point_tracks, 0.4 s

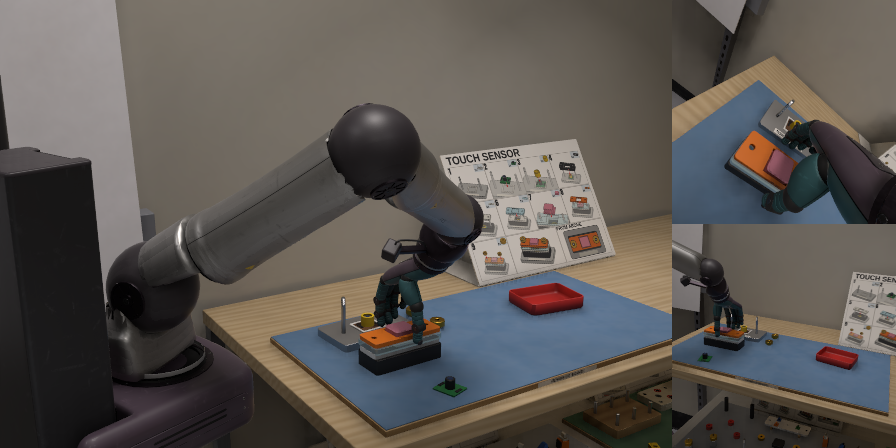R 107 170 1271, 1 96 26, -55 -21 81, 76, tips 16 1 124, 21 92 126, 4 93 126, -12 99 122, -28 96 107. Base. Camera 571, -1 -96 -26
0: (400.1, 256.5, 1.240)
1: (418.1, 335.4, 1.232)
2: (382.1, 316.7, 1.310)
3: (0.016, 0.001, 0.124)
4: (0.021, 0.092, 0.126)
5: (0.004, 0.093, 0.126)
6: (-0.012, 0.099, 0.122)
7: (-0.028, 0.096, 0.107)
base: (0.000, 0.000, 0.000)

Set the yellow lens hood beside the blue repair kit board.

0: (381.9, 220.2, 1.284)
1: (404.7, 294.2, 1.285)
2: (359.8, 282.1, 1.346)
3: (0.015, 0.001, 0.125)
5: (0.004, 0.094, 0.126)
6: (-0.012, 0.094, 0.122)
7: (-0.027, 0.094, 0.107)
